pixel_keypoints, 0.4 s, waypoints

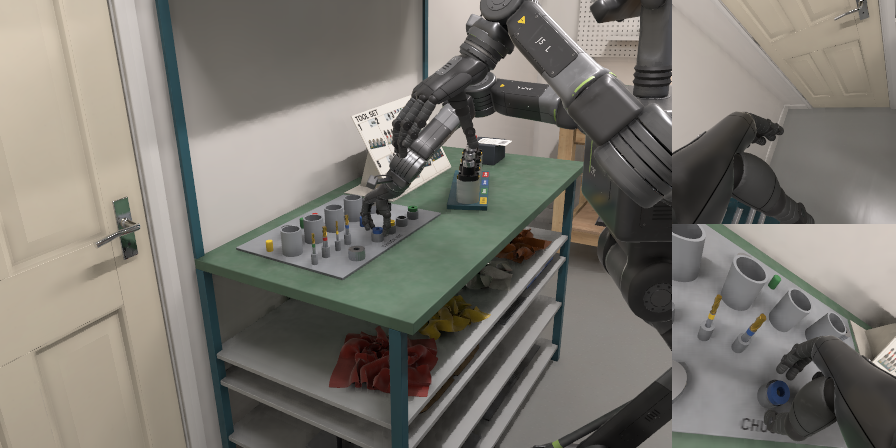R 112 11 1659, 5 93 37, -61 -26 75, 46, tips 15 16 125, 24 78 126, 6 78 125, -10 40 66, -21 39 60. L 157 -124 963, 5 93 37, 99 -9 10, 96, tips 15 12 123, 21 -106 124, 4 -106 125, -13 -107 122, -28 -104 102. Base. Camera 668, -5 -93 -37

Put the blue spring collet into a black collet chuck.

R539441500546508503534501497t500508500i500491500m500493500r500500501l500500500 L600263500 B500500500
